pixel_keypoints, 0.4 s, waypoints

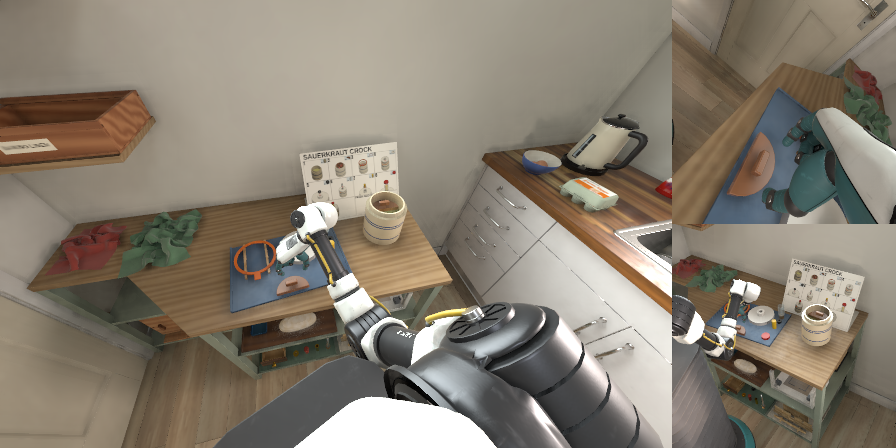R -136 147 733, -1 69 72, -95 21 -21, 38, tips 15 11 124, 15 83 125, 6 44 74, -10 40 66, -21 39 59. Base. Head -32 46. Camera 1535, 0 -69 -72

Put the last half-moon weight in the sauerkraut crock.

R446538497463569499442576495t500500500i500500500m500500500r500500500l501500500 B500500500
